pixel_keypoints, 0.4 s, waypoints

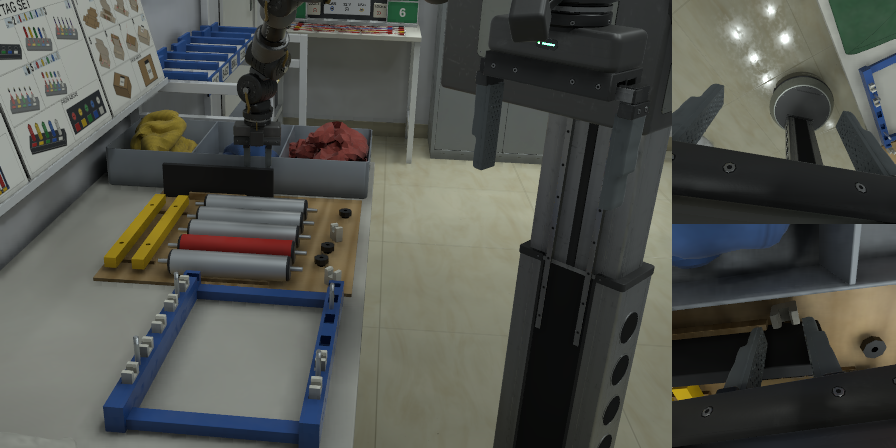R -191 -129 1855, -3 92 39, 100 1 5, 36. L 172 -43 624, -3 92 39, -68 -31 66, 110. Base. Camera 691, 3 -92 -39

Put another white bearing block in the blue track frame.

R421354502410425502433425502 L727199500 B500500500
